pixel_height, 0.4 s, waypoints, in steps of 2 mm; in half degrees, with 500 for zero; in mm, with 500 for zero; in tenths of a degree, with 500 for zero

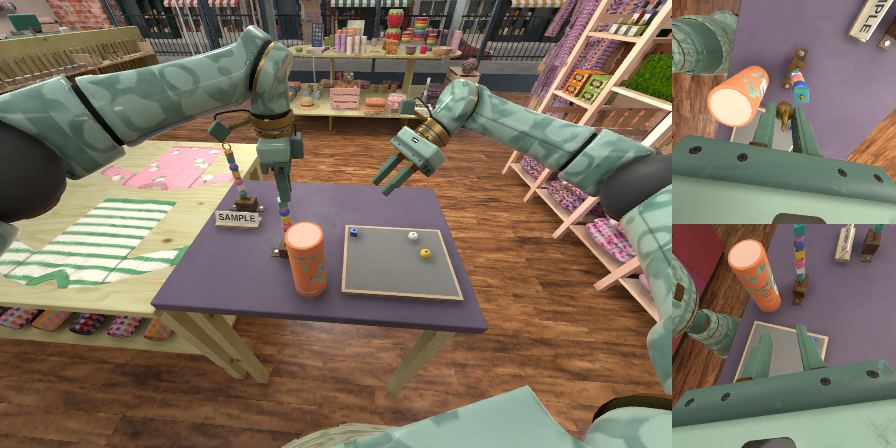R 102 289 419, -67 70 -25, -36 -1 93, 32. L -102 276 377, 0 100 -1, -9 1 100, 21. Base. Camera 1472, 0 70 71, 100 0 0

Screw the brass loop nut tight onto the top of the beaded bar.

R381184592499501501500 L284185597501500500495 B500500500
